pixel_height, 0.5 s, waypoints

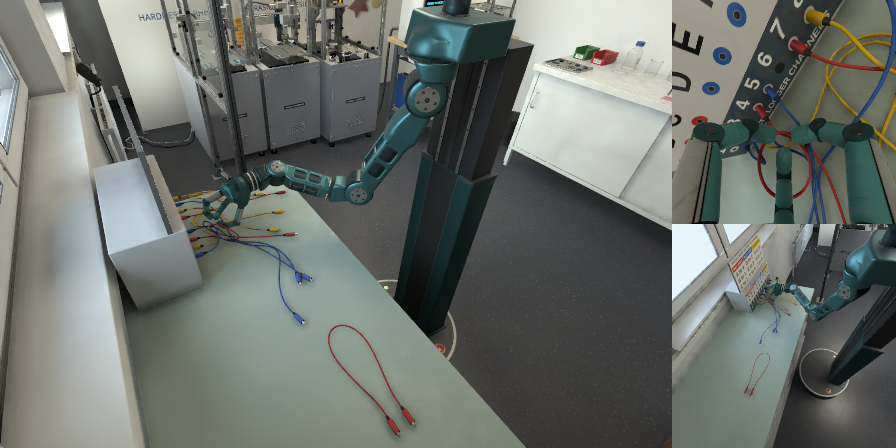R -361 718 857, -63 67 -39, 56 74 37, 20, tips 0 -18 136, 16 9 136, -16 10 137. Base. Camera 792, 1 64 76, 100 -2 0

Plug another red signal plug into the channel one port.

R236243076505460497499t500500501i500500500m501500500 B500500500
